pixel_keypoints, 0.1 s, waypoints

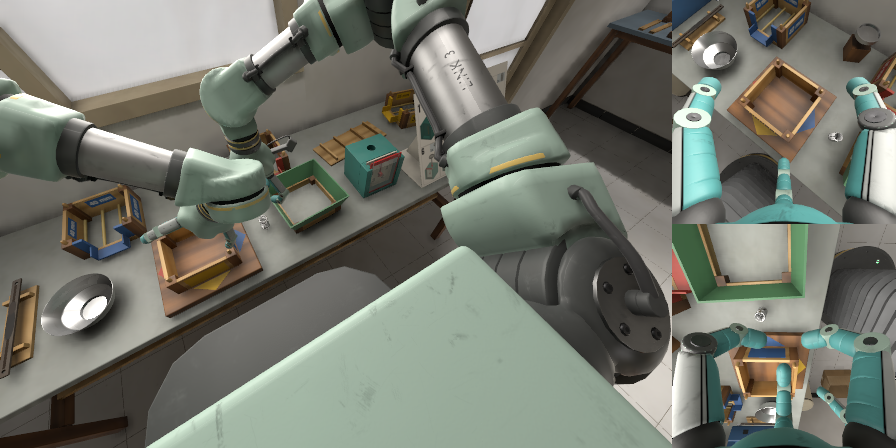R -172 -67 575, 0 56 83, 4 83 -56, 42, tips 0 -29 133, 25 15 133, -25 14 133. L -287 -5 482, -66 17 73, -2 -98 21, 142, tips 0 82 146, 71 -41 147, -71 -41 146. Base. Camera 633, 0 -55 -84

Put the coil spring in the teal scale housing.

R413414572428452558425481562t500500500i500500500m500500500 L375476499t500501500i500499500m501501500 B500500500
